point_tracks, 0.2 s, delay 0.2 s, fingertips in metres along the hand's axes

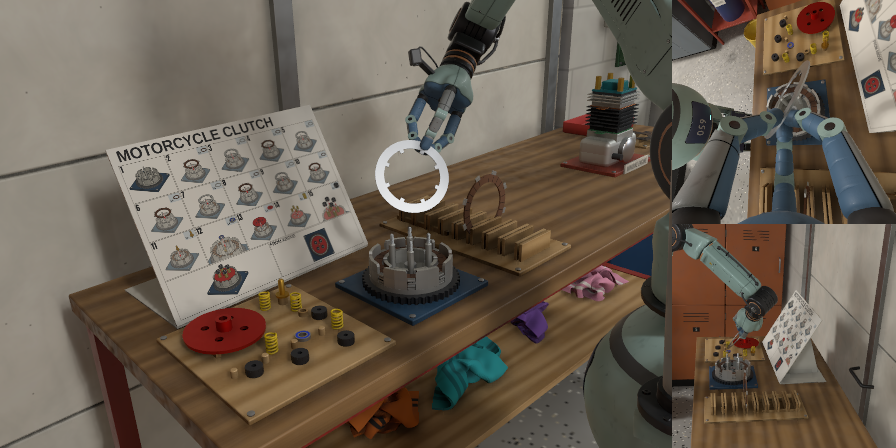R 147 -132 1029, -40 87 -31, -15 27 95, 0, tips 0 -9 146, 5 4 146, -5 4 146. Base. Camera 1334, -6 -93 -37
0: (448.2, 86.2, 1.065)
1: (425.4, 141.4, 1.019)
2: (421.9, 146.1, 1.038)
3 thumb: (0.000, -0.009, 0.146)
4 index: (0.005, 0.004, 0.146)
5 middle: (-0.005, 0.004, 0.146)
base: (0.000, 0.000, 0.000)

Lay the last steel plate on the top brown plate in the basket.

0: (477.2, 117.2, 1.021)
1: (426.3, 150.8, 0.971)
2: (425.7, 161.9, 0.993)
3 thumb: (0.000, 0.007, 0.137)
4 index: (-0.012, -0.007, 0.133)
5 middle: (0.012, -0.008, 0.133)
